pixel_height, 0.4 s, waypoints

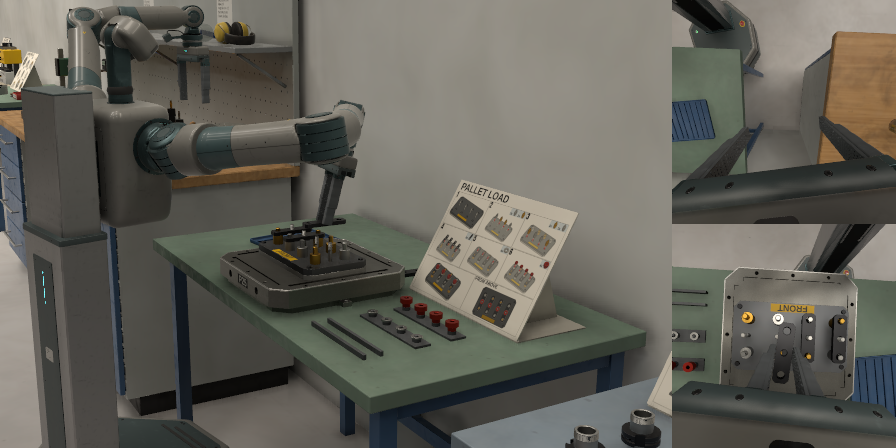R -30 527 2204, -23 97 -9, -39 0 92, 30. L -461 308 2978, 0 100 0, -63 0 78, 128. Base. Camera 703, 0 24 97, 100 0 0

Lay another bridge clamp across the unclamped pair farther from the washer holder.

R316225163499489501490 L194097394500500500500 B500501500
